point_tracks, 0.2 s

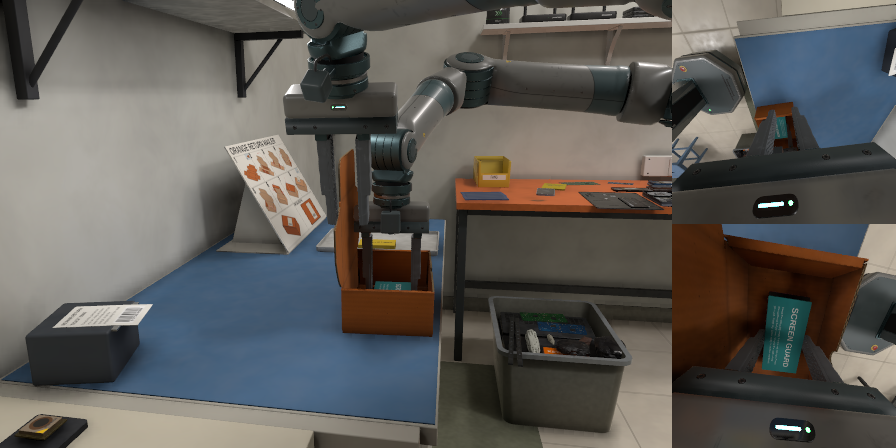R 101 125 971, 2 97 23, 99 1 -15, 69. L 16 -14 702, 6 85 51, -99 -1 15, 29. Base. Camera 374, -2 -97 -23
0: (390.7, 227.9, 0.943)
1: (366.1, 291.4, 0.978)
2: (415.4, 293.1, 0.964)
10: (342.0, 124.9, 0.640)
11: (328.6, 211.7, 0.705)
12: (366.1, 212.1, 0.698)
base: (0.000, 0.000, 0.000)

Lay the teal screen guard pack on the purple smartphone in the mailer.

0: (390.3, 228.4, 0.943)
1: (361.7, 291.8, 0.979)
2: (419.3, 293.6, 0.963)
10: (341.8, 125.0, 0.640)
11: (328.6, 211.9, 0.705)
12: (366.0, 212.3, 0.698)
